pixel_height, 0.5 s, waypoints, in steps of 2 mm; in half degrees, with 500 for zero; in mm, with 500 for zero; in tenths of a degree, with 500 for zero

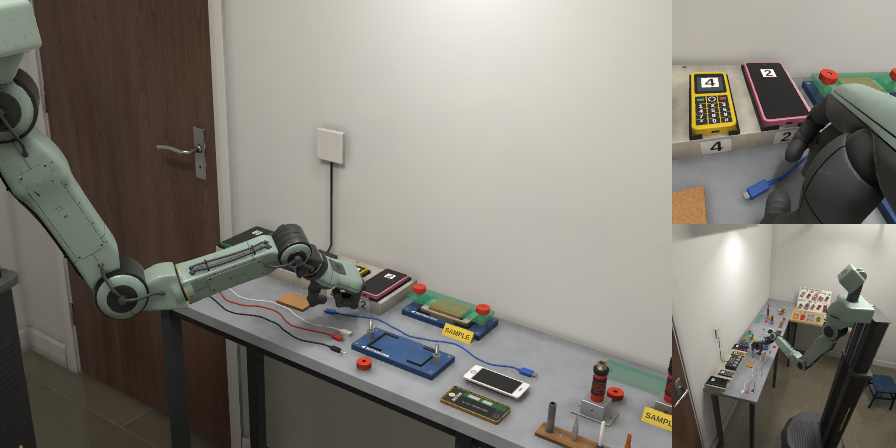R 0 889 1683, -11 92 38, 96 -1 29, 19, tips 22 29 129, 23 82 130, 7 52 89, -14 49 80. Base. Camera 1728, 0 38 92, 100 0 0

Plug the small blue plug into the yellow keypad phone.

R330315397479500494498t500502500i500500500m500500501r500500500 B500500500
